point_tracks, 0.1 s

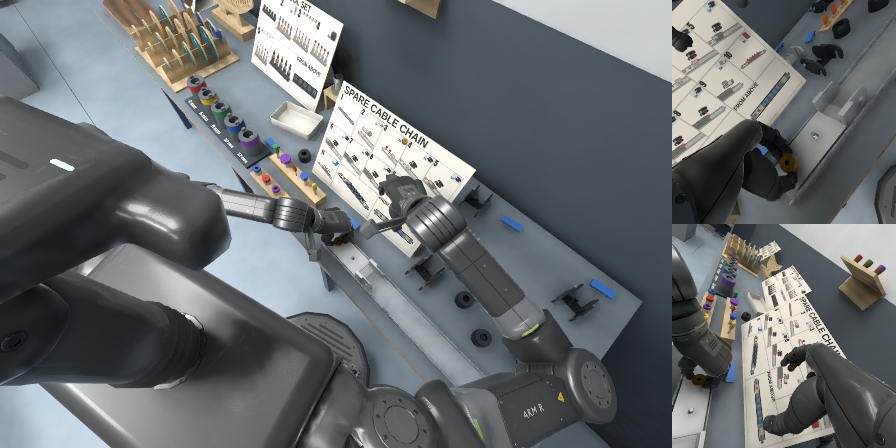R 125 -35 702, 1 31 95, -19 -93 30, 76, tips 15 1 124, 24 92 126, 7 92 125, -10 41 66, -22 39 60. L 7 46 866, 3 46 89, -93 35 -15, 20, tips 15 -27 124, 24 -64 125, 6 -59 125, -10 -40 65, -22 -39 59. Base. Camera 817, -3 -46 -88
0: (399.6, 185.5, 0.587)
1: (394.7, 227.5, 0.687)
2: (384.6, 188.7, 0.716)
3: (0.015, 0.001, 0.124)
4: (0.024, 0.092, 0.126)
5: (0.007, 0.092, 0.125)
6: (-0.010, 0.041, 0.066)
7: (-0.022, 0.039, 0.060)
10: (336.3, 219.2, 0.760)
11: (330.8, 241.8, 0.863)
12: (343.9, 236.7, 0.869)
13: (0.015, -0.027, 0.124)
14: (0.024, -0.064, 0.125)
15: (0.006, -0.059, 0.125)
16: (-0.010, -0.040, 0.065)
17: (-0.022, -0.039, 0.059)
base: (0.000, 0.000, 0.000)

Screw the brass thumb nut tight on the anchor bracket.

0: (399.5, 185.4, 0.587)
1: (394.6, 227.5, 0.687)
2: (384.4, 188.6, 0.716)
7: (-0.021, 0.039, 0.060)
10: (335.6, 219.3, 0.760)
11: (333.5, 240.4, 0.865)
12: (340.7, 238.6, 0.867)
13: (0.018, -0.055, 0.114)
14: (0.022, -0.048, 0.120)
15: (0.005, -0.047, 0.118)
16: (-0.010, -0.040, 0.063)
17: (-0.021, -0.039, 0.057)
